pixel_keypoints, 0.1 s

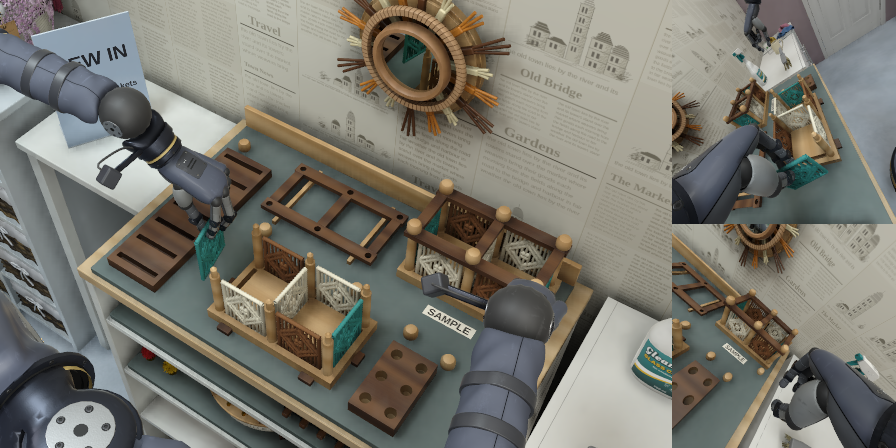R 226 149 1077, -1 64 77, 46 -68 57, 9, tips 15 30 124, 15 64 125, 6 44 74, -10 40 66, -21 39 59. L -200 4 1275, 2 66 75, -96 -21 20, 3, tips 15 -37 125, 24 -55 126, 7 -56 125, -10 -42 56, -22 -42 51. Base. Camera 1931, 1 -65 -76

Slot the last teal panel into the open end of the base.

R686588500664682499673653501t500500500i500499500m500500500r500500500l500500500 L369427496375505497385510496t502486495i498509497m499506497r500500500l501501501 B500500500
